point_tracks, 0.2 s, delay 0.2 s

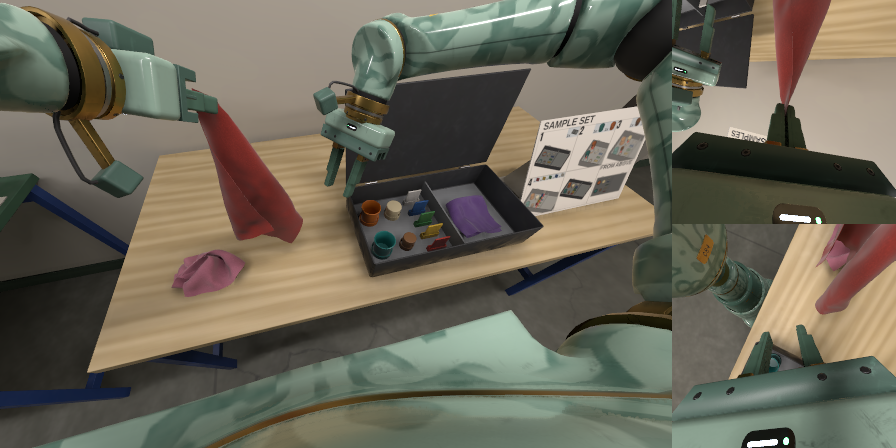R 7 -74 426, -30 80 52, -78 -52 35, 35. L -176 -161 300, 22 -32 92, -97 -21 15, 2. Base. Head -14 55. Camera 604, 0 -57 -82
0: (360.9, 118.1, 0.363)
1: (350.0, 190.6, 0.417)
2: (327.5, 177.4, 0.436)
10: (95.9, 78.0, 0.189)
11: (196.4, 101.7, 0.302)
12: (210.6, 103.9, 0.298)
base: (0.000, 0.000, 0.000)
head: (-0.242, 0.961)

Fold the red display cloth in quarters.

0: (372.0, 131.1, 0.389)
1: (346.4, 196.5, 0.428)
2: (328.5, 180.1, 0.450)
10: (95.9, 77.7, 0.189)
11: (197.1, 101.6, 0.301)
12: (210.1, 103.6, 0.298)
